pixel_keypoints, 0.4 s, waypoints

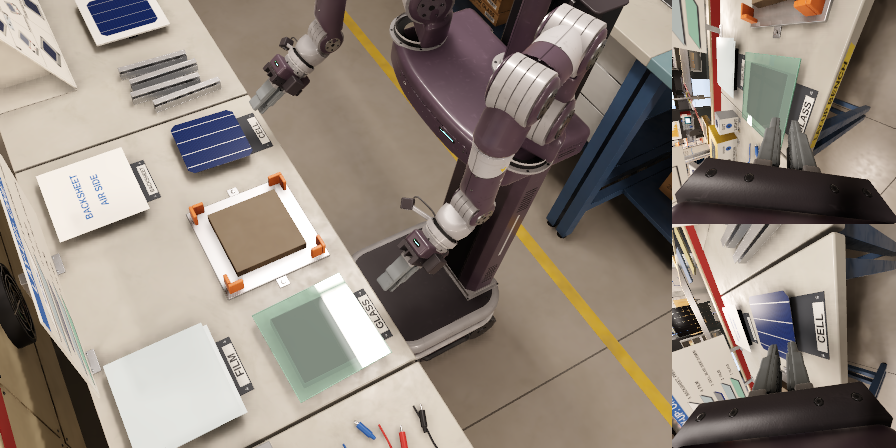R -179 -277 1495, -70 62 35, 56 18 81, 13. L 102 113 1255, -67 67 33, 54 14 83, 14. Base. Camera 1189, 5 -56 -83

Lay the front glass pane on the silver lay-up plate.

R457267500418317500427324500 L595555558547610523544601522 B500500500
